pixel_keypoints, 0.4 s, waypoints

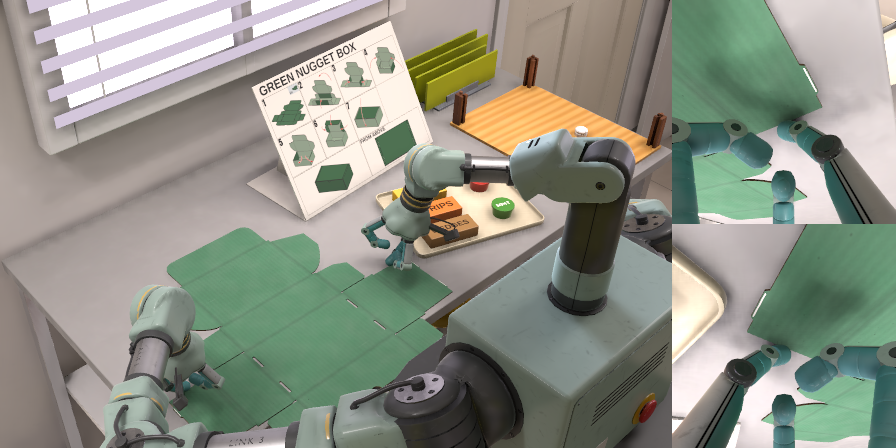R 107 70 1740, -27 74 62, -72 28 -64, 10, tips 0 -1 148, 16 9 109, -16 9 108. L -254 270 1491, 1 59 81, -76 53 -38, 10, tips 0 2 148, 16 -10 109, -16 -10 108. Base. Camera 1164, 0 -78 -63

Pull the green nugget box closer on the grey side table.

R588500486573563487561572485t500499500i500500500m499500501 L353708483356767483372748485t500500499i501501501m500500500 B500500500
